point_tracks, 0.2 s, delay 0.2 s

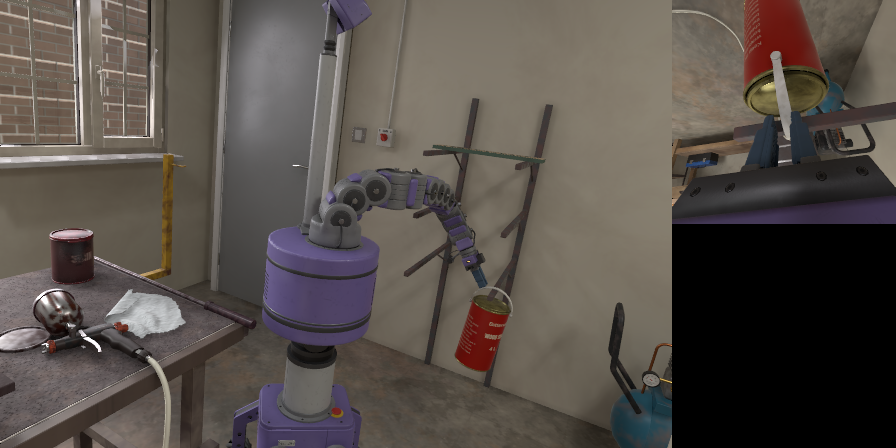R 585 237 1748, 40 91 -6, 49 -15 86, 19. Base. Camera 1351, 11 -96 -24
0: (469.0, 254.8, 1.755)
1: (480.6, 283.8, 1.731)
2: (482.6, 281.1, 1.765)
base: (0.000, 0.000, 0.000)

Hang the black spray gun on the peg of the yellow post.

0: (462.5, 244.4, 1.720)
1: (474.4, 273.8, 1.697)
2: (476.4, 271.5, 1.727)
